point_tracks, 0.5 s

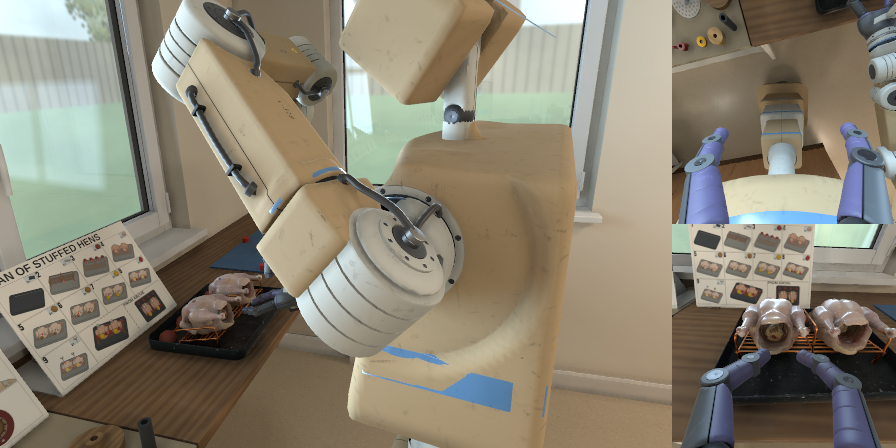R -218 212 1167, -89 28 37, 29 -30 91, 30, tips 0 -24 146, 0 23 147. L -72 48 763, 3 95 32, 44 -30 85, 126, tips 0 75 146, 0 -74 147. Base. Camera 659, -3 -95 -32
0: (290.2, 294.5, 1.123)
1: (246.6, 309.0, 1.145)
2: (255.4, 300.0, 1.190)
3: (0.000, -0.024, 0.146)
4: (0.000, 0.023, 0.147)
10: (288.6, 182.2, 0.725)
11: (313.4, 237.3, 0.825)
12: (268.8, 267.5, 0.701)
13: (0.000, 0.075, 0.146)
14: (0.000, -0.074, 0.147)
base: (0.000, 0.000, 0.000)

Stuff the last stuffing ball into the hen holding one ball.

0: (299.0, 263.8, 1.189)
1: (264.5, 282.5, 1.238)
2: (279.4, 274.5, 1.287)
3: (0.000, -0.030, 0.146)
4: (0.000, 0.030, 0.147)
10: (288.0, 182.3, 0.725)
11: (312.9, 237.4, 0.825)
12: (268.2, 267.6, 0.701)
